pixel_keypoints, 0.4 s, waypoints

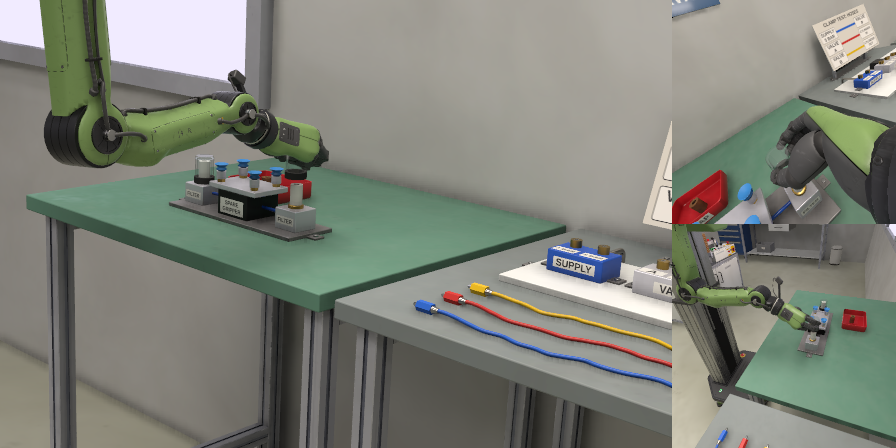R -67 -117 1957, -3 35 94, 100 4 2, 30, tips 15 22 125, 24 67 125, 6 67 125, -10 42 56. Base. Camera 1354, 4 -97 -25

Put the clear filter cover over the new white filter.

R461361500451404500471405500t501513498i499494498m501493497r500499500 B500500500
